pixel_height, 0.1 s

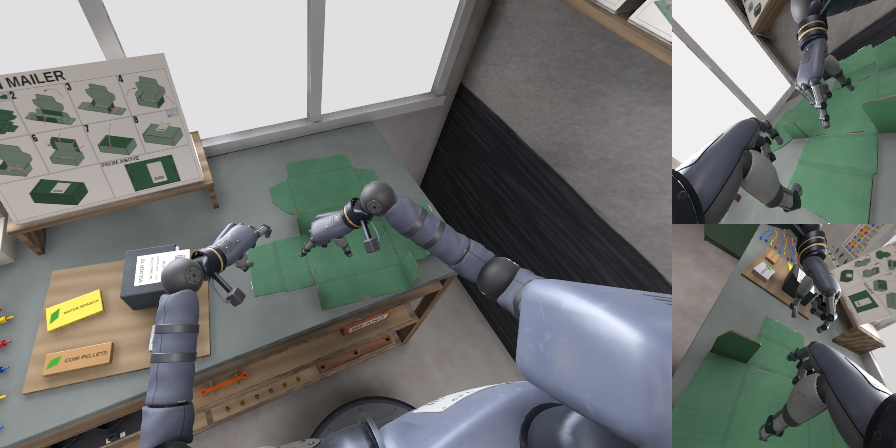R 25 752 456, 1 100 0, -100 1 -3, 72, tips 15 -12 123, 15 106 124, 6 43 74, -10 40 66, -21 39 60. L -136 732 449, 24 89 38, -47 45 -76, 43, tips 16 -7 120, 15 -86 120, 6 -43 74, -10 -40 66, -22 -39 59. Base. Camera 810, 6 81 59, 100 -7 0

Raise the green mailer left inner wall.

R317261035500500500501t500500500i500500500m499500500r500500500l500500500 L251253049502492498496t500496498i500503498m500500500r500500499l500500500 B500500500
